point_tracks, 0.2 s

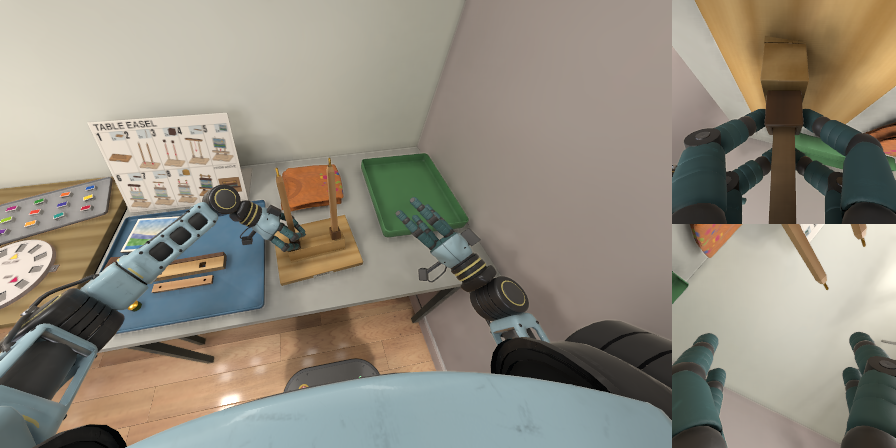R 179 -26 499, -55 -75 38, -54 -3 -84, 112, tips 19 -66 131, 19 66 131, -19 66 131, -19 -66 131. L -109 37 642, 69 40 60, -27 -63 73, 22, tips 19 19 130, 19 -19 131, -19 -6 126, -19 5 127. Base. Camera 637, 0 -59 -81
0: (455.9, 254.5, 0.453)
1: (421.8, 213.3, 0.554)
2: (407.6, 208.8, 0.443)
3: (0.019, -0.066, 0.131)
4: (0.019, 0.066, 0.131)
5: (-0.019, 0.066, 0.131)
6: (-0.019, -0.066, 0.131)
10: (259.7, 218.4, 0.570)
11: (296.1, 230.9, 0.657)
12: (298.2, 240.8, 0.627)
13: (0.019, 0.019, 0.130)
14: (0.019, -0.019, 0.131)
15: (-0.019, -0.006, 0.126)
16: (-0.019, 0.005, 0.127)
base: (0.000, 0.000, 0.000)

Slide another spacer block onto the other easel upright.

0: (455.8, 254.4, 0.453)
1: (421.7, 213.3, 0.554)
2: (407.5, 208.8, 0.443)
10: (259.6, 218.1, 0.569)
11: (296.4, 232.4, 0.651)
12: (297.8, 238.7, 0.631)
13: (0.019, 0.007, 0.126)
14: (0.018, 0.002, 0.122)
15: (-0.019, 0.003, 0.121)
16: (-0.019, -0.004, 0.122)
